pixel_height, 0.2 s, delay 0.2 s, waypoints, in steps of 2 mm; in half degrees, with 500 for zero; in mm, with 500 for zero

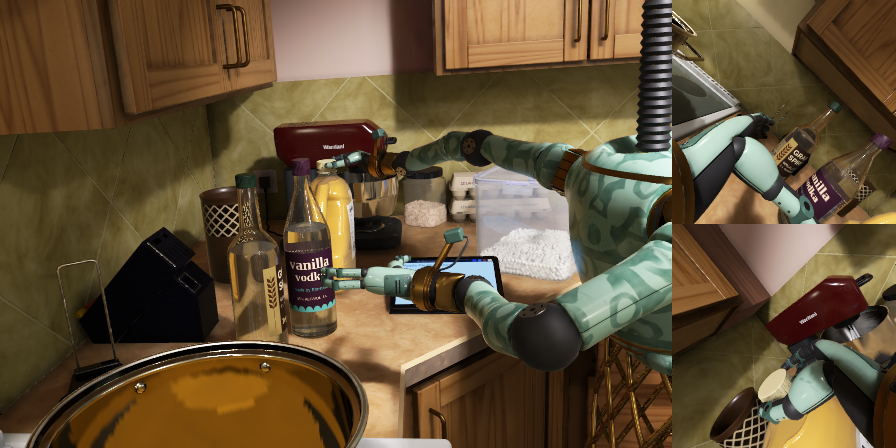R -31 251 1502, -99 9 5, 5 0 100, 33, tips 13 8 105, 13 70 105, 5 36 62. L 21 328 963, -34 0 94, 94 0 34, 81, tips 13 31 89, 18 -110 90, 4 -110 91. Camera 1448, -2 26 97, 100 7 0

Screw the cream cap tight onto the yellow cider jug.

R329163598499512499495t500502500i500495500m500500500 L363263560500499500500t500500500i500500500m500500501
